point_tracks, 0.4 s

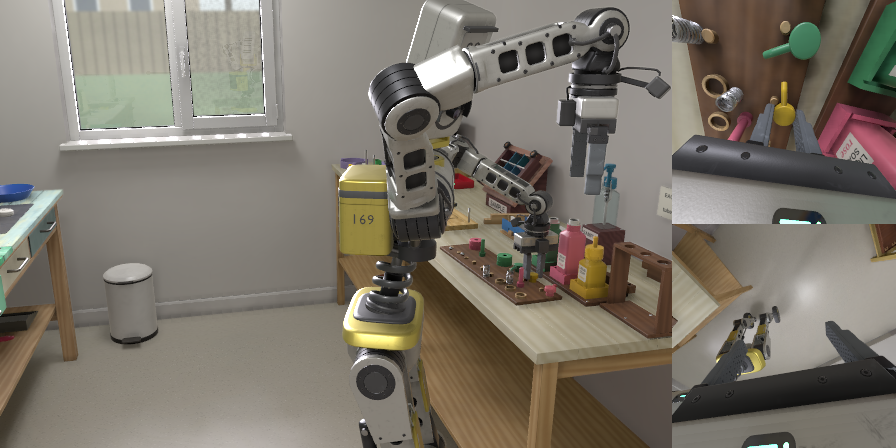R 371 -70 938, 1 96 28, -18 28 -94, 110. L 561 142 1790, 2 96 29, 98 -8 20, 28. Base. Camera 1534, -1 -96 -28
0: (591.8, 94.4, 0.904)
1: (575.7, 167.5, 1.000)
2: (592.5, 186.0, 0.877)
10: (535.4, 232.7, 1.756)
11: (539.9, 272.2, 1.795)
12: (524.5, 273.7, 1.786)
base: (0.000, 0.000, 0.000)

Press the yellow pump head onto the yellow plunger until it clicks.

0: (591.8, 94.3, 0.905)
1: (575.7, 167.5, 1.000)
2: (592.4, 185.9, 0.877)
10: (535.6, 229.2, 1.754)
11: (539.1, 268.9, 1.792)
12: (525.8, 270.3, 1.783)
